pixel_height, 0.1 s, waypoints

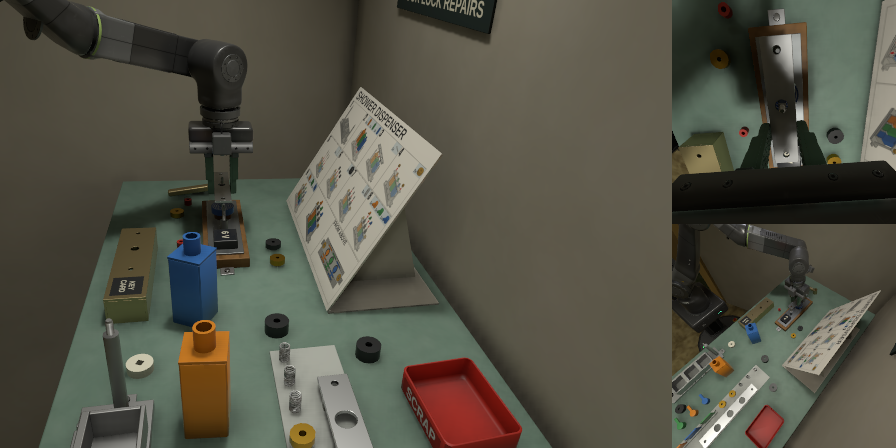R -186 395 912, 0 100 0, 97 0 23, 29. Camera 498, 3 45 89, 100 -8 0

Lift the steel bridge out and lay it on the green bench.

R222168136500500500471
